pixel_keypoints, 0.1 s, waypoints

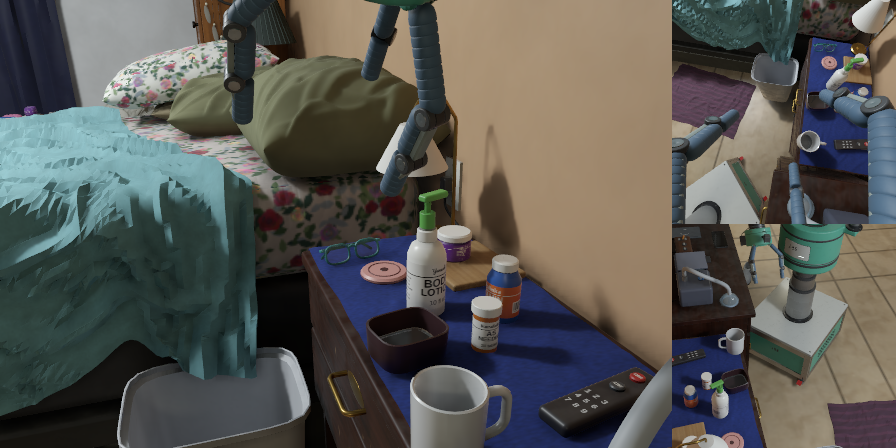R -1 -78 428, -18 57 80, 42 -70 58, 128. Camera 454, -4 -94 -35

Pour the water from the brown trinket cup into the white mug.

R546187595487466580541298568
